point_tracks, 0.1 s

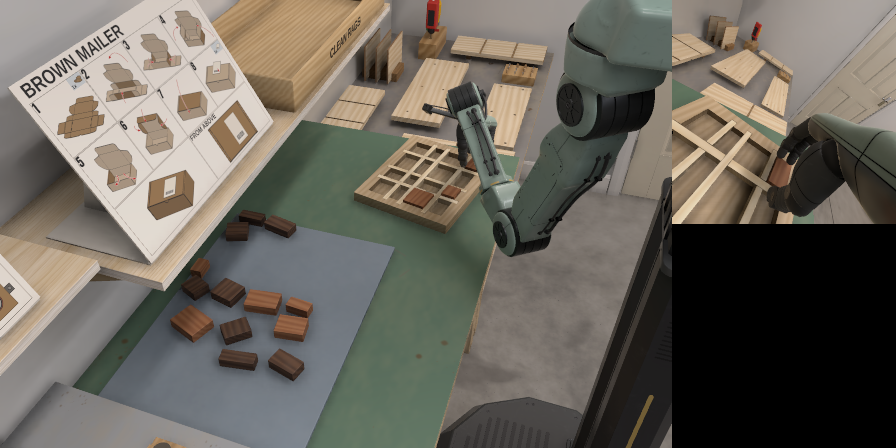R 355 -184 1748, 3 76 64, 55 -55 63, 46, tips 20 24 149, 31 88 150, 8 89 149, -14 48 79. Base. Camera 1050, -3 -77 -64
0: (473.1, 114.6, 1.671)
1: (463.0, 159.9, 1.728)
2: (473.5, 148.0, 1.769)
3: (0.020, 0.024, 0.149)
4: (0.031, 0.088, 0.150)
5: (0.008, 0.089, 0.149)
6: (-0.014, 0.048, 0.079)
base: (0.000, 0.000, 0.000)

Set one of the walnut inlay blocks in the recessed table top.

0: (459.1, 117.7, 1.659)
1: (449.4, 163.4, 1.715)
2: (460.5, 151.6, 1.756)
3: (0.020, 0.023, 0.149)
5: (0.008, 0.088, 0.149)
6: (-0.014, 0.048, 0.080)
